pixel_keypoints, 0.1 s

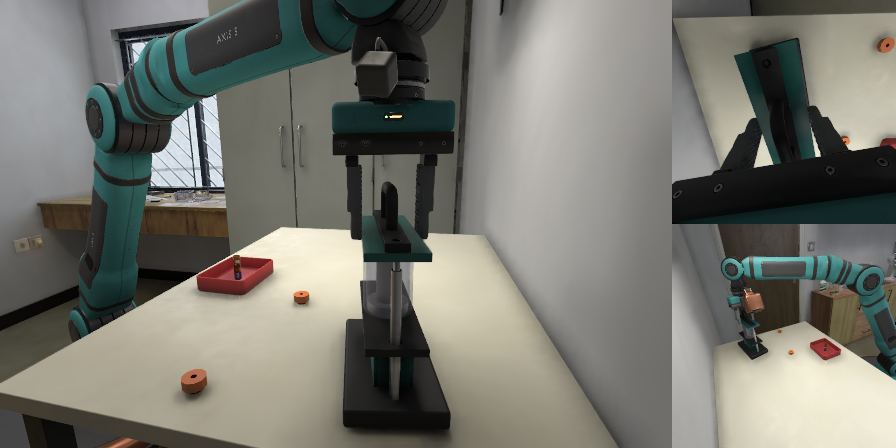R 54 3 357, 2 98 22, -100 1 5, 55. Camera 1090, -2 -98 -22

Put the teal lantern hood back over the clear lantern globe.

R553331504583511505520511503
